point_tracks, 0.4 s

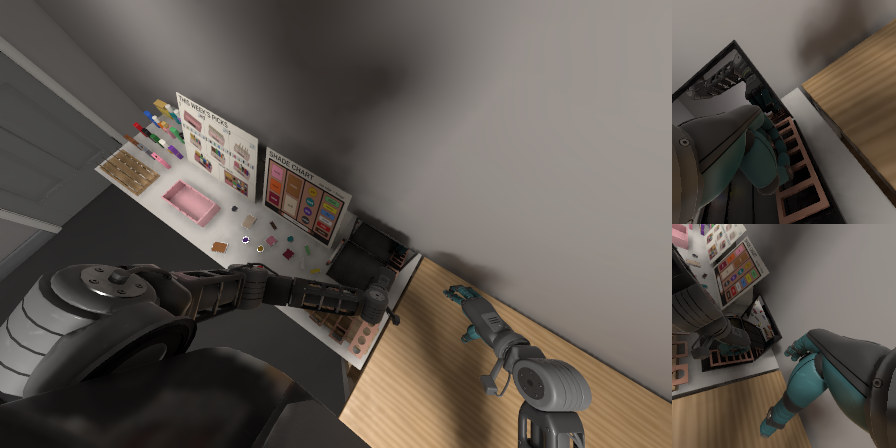R 317 238 587, -1 35 94, -18 -92 35, 96, tips 15 -12 123, 21 106 124, 4 106 125, -13 107 122. L 177 221 849, 2 33 94, -52 81 -27, 0, tips 18 -37 106, 19 -53 108, 7 -45 63, -10 -43 56. Base. Head 35 69. Camera 897, 0 -36 -93
0: (484.9, 315.3, 0.474)
1: (464.3, 338.2, 0.566)
2: (448.1, 291.1, 0.607)
3: (0.015, -0.012, 0.123)
4: (0.021, 0.106, 0.124)
5: (0.004, 0.106, 0.125)
6: (-0.013, 0.107, 0.122)
10: (388.4, 278.3, 0.736)
11: (380.6, 283.7, 0.846)
12: (383.0, 279.1, 0.852)
13: (0.018, -0.037, 0.106)
14: (0.019, -0.053, 0.108)
15: (0.007, -0.045, 0.063)
16: (-0.010, -0.043, 0.056)
base: (0.000, 0.000, 0.000)
head: (0.610, 1.201)

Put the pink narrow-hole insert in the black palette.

0: (484.8, 315.4, 0.474)
1: (464.2, 338.3, 0.566)
2: (448.0, 291.2, 0.607)
10: (386.6, 277.6, 0.747)
11: (379.2, 283.5, 0.857)
12: (381.6, 279.0, 0.863)
13: (0.019, -0.042, 0.103)
14: (0.019, -0.049, 0.105)
16: (-0.011, -0.042, 0.056)
